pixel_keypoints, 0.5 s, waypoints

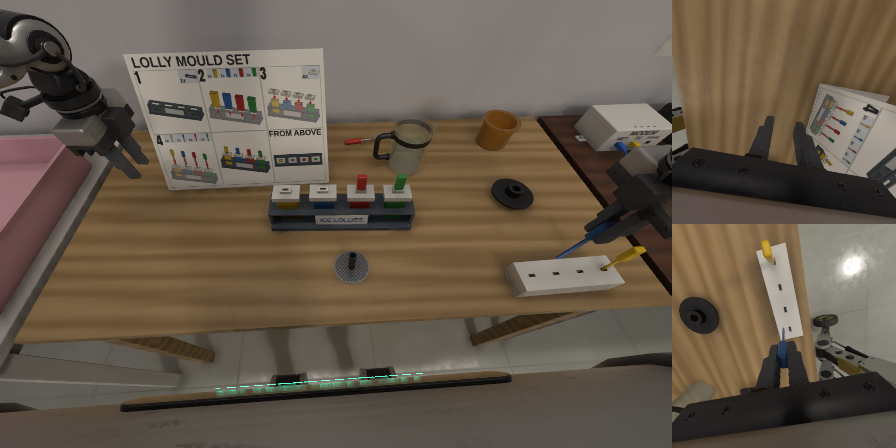R 408 11 400, 1 55 84, 7 83 -55, 11. L -384 -113 500, 0 54 84, -1 -84 54, 28. Base. Head -4 57. Camera 529, 0 -55 -84

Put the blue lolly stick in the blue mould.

R696360464643453466647468481 L250326500 B500500500
